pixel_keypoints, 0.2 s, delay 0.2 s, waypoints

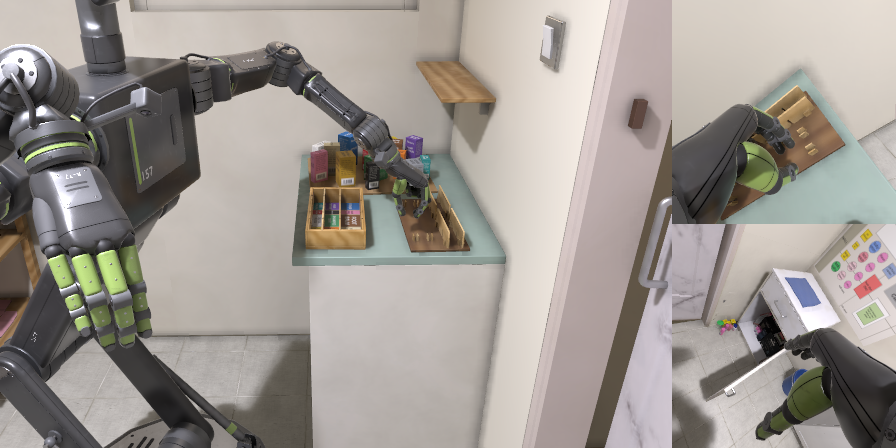R -219 76 589, -1 89 45, 59 36 -72, 96, tips 15 -12 123, 21 106 124, 4 106 125, -13 107 122, -28 104 102. L 183 -31 1458, -1 89 45, -100 0 -2, 18, tips 15 -30 124, 24 -63 125, 6 -63 126, -10 -41 65, -22 -40 59. Base. Camera 708, 0 -89 -45

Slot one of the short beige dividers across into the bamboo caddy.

R261447501264574500303654501t500500500 L613410506602477506614478506t501499501i500499500m500500500r500500500l501501501 B500500500
